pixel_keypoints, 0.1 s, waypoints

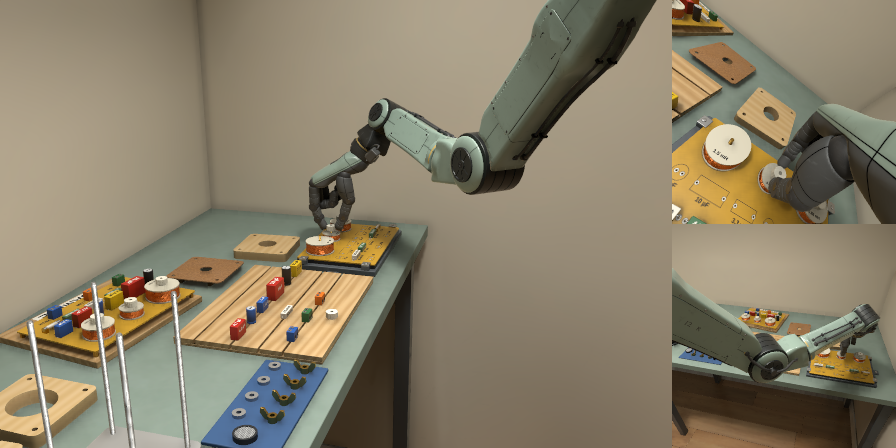R -10 -4 1467, 1 95 30, -96 -8 28, 6, tips 20 39 148, 21 74 150, 8 53 80, -13 51 71. Camera 503, -1 -95 -30

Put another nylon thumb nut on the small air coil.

R494418501499498501490496500t500504499i500496499m500500500r500500500
